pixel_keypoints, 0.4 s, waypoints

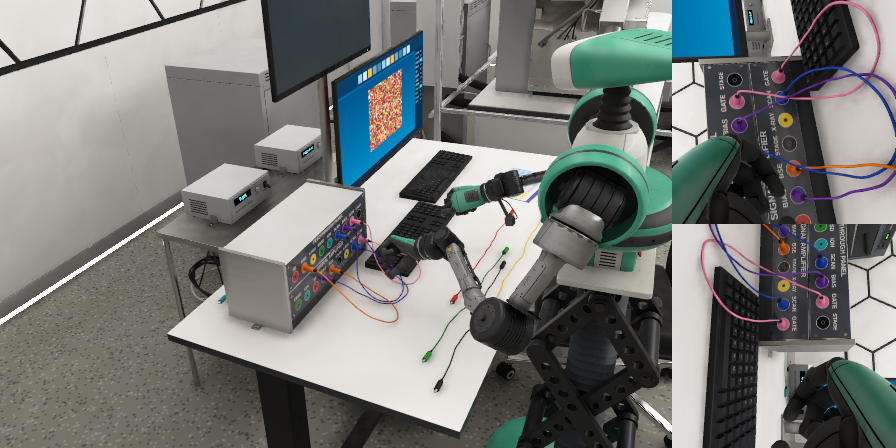R 352 -30 1909, -24 32 92, -96 7 -28, 8, tips 18 30 106, 18 64 108, 6 44 74, -10 40 66, -21 39 60. L 123 125 1660, -73 64 24, 17 51 -84, 8, tips 17 -30 106, 18 -64 108, 6 -43 74, -10 -40 66, -22 -39 60. Base. Camera 1031, -6 -88 -48

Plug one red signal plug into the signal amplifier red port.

R650444546649468542642468547t500500500i500499500m500500500r500500500l500500500 L604512532583571513575563514t500500500i500501500m500500500r500500500l500500500 B500500500
